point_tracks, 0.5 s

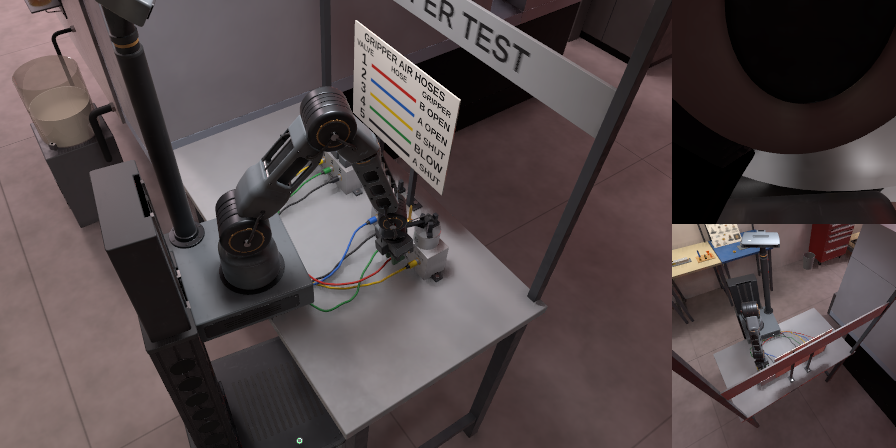R 157 82 1495, 12 59 80, 53 64 -56, 16. Base. Camera 1227, 0 -67 -75
0: (392.2, 227.5, 1.399)
1: (390.2, 249.4, 1.505)
2: (398.3, 258.6, 1.485)
base: (0.000, 0.000, 0.000)

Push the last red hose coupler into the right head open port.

0: (396.9, 224.9, 1.404)
1: (397.4, 248.5, 1.506)
2: (402.0, 253.6, 1.494)
